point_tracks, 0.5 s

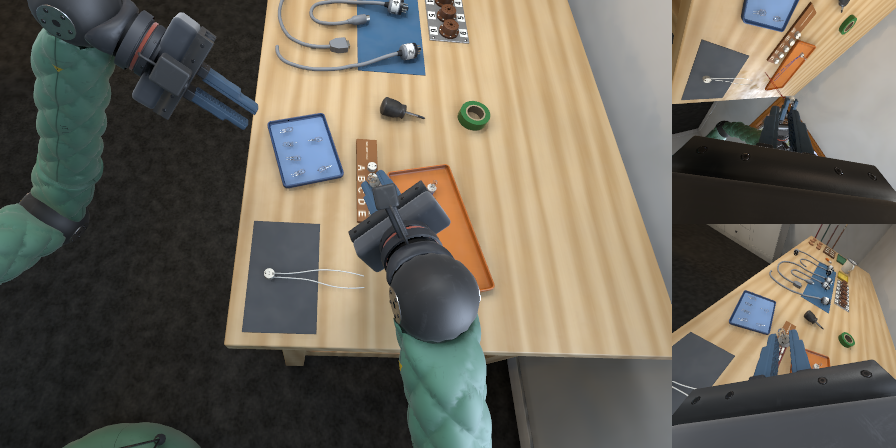R 57 -55 566, -20 -62 76, 78 -57 -25, 16. L -122 -147 533, 76 44 47, 62 -70 -36, 14. Camera 643, 9 -42 -90
0: (403.8, 239.5, 0.475)
1: (365.5, 191.7, 0.571)
2: (386.0, 176.6, 0.562)
10: (154.5, 53.3, 0.476)
11: (249.9, 101.1, 0.526)
12: (235.8, 121.8, 0.539)

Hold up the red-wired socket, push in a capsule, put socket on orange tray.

0: (485.4, 279.3, 0.478)
1: (442.7, 220.0, 0.572)
2: (456.3, 215.0, 0.570)
10: (126.7, 38.3, 0.472)
11: (225.6, 88.1, 0.522)
12: (211.9, 109.2, 0.534)
